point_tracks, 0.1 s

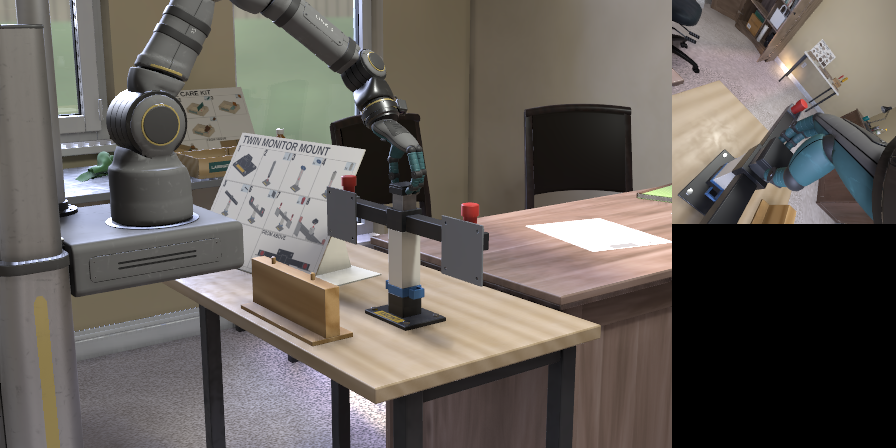R 117 -65 1565, 0 98 22, 55 18 -82, 32, tips 12 17 104, 20 61 105, 6 61 105. Base. Camera 514, -2 -98 -22
0: (404.5, 114.6, 1.539)
1: (394.4, 182.8, 1.587)
2: (413.0, 187.2, 1.544)
3: (0.012, 0.017, 0.104)
4: (0.020, 0.061, 0.105)
5: (0.006, 0.061, 0.105)
base: (0.000, 0.000, 0.000)

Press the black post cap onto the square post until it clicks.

0: (404.1, 111.7, 1.540)
1: (394.0, 179.9, 1.587)
2: (413.0, 184.3, 1.544)
3: (0.012, 0.016, 0.104)
4: (0.020, 0.062, 0.105)
5: (0.005, 0.062, 0.105)
